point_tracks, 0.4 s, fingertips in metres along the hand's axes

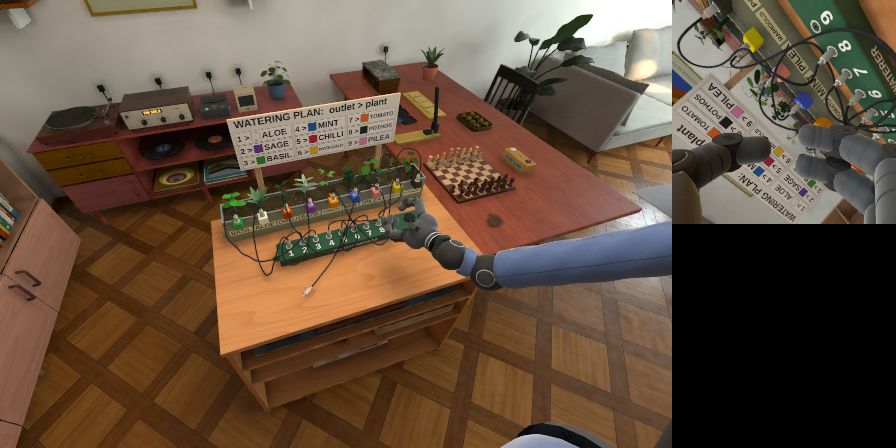R 197 -38 1005, -40 -45 80, -57 80 17, 22, tips 0 -23 159, 15 22 160, -15 22 160. Base. Camera 920, 0 -69 -73
0: (417.2, 228.5, 0.909)
1: (398.8, 206.2, 1.001)
2: (391.0, 216.7, 1.008)
3 thumb: (0.000, -0.023, 0.159)
4 index: (0.015, 0.022, 0.160)
5 middle: (-0.015, 0.022, 0.160)
base: (0.000, 0.000, 0.000)

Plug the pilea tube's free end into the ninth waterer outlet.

0: (417.2, 228.8, 0.908)
1: (396.9, 205.8, 0.996)
2: (392.8, 217.6, 1.012)
